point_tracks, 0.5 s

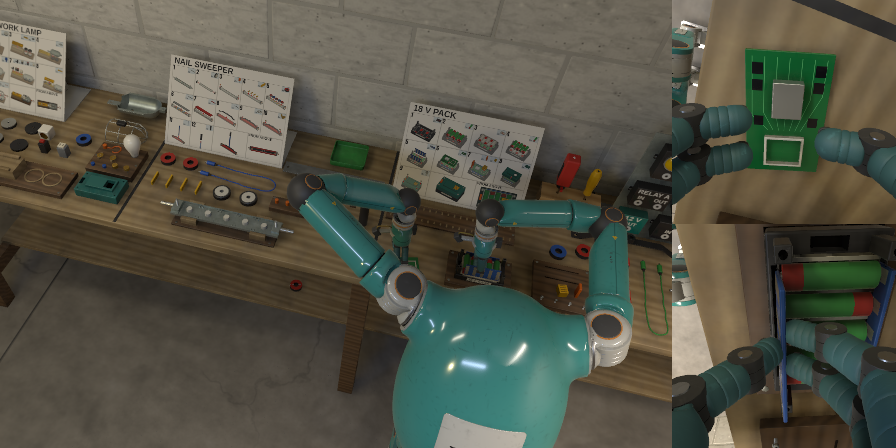R 412 121 1770, 7 64 76, 21 -76 62, 0, tips 0 -8 145, 12 8 146, -12 7 147. L 176 92 1810, -5 65 76, -5 -76 65, 33, tips 0 25 129, 12 -25 131, -12 -25 130. Base. Camera 1485, 6 -65 -76
0: (483.7, 239.4, 1.679)
1: (478.7, 268.3, 1.764)
2: (479.1, 262.7, 1.776)
3: (0.000, -0.008, 0.145)
4: (0.012, 0.008, 0.146)
5: (-0.012, 0.007, 0.147)
10: (400.6, 228.3, 1.719)
11: (394.2, 247.4, 1.827)
12: (396.2, 261.8, 1.793)
13: (0.000, 0.025, 0.129)
14: (0.012, -0.025, 0.131)
15: (-0.012, -0.025, 0.130)
base: (0.000, 0.000, 0.000)

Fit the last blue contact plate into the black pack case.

0: (483.8, 241.7, 1.681)
1: (476.5, 270.1, 1.767)
2: (477.0, 264.5, 1.779)
3: (0.000, -0.001, 0.142)
4: (0.012, 0.002, 0.144)
5: (-0.012, 0.000, 0.144)
10: (400.5, 228.3, 1.719)
11: (394.2, 247.5, 1.827)
12: (396.2, 261.8, 1.793)
13: (0.000, 0.026, 0.129)
14: (0.012, -0.025, 0.130)
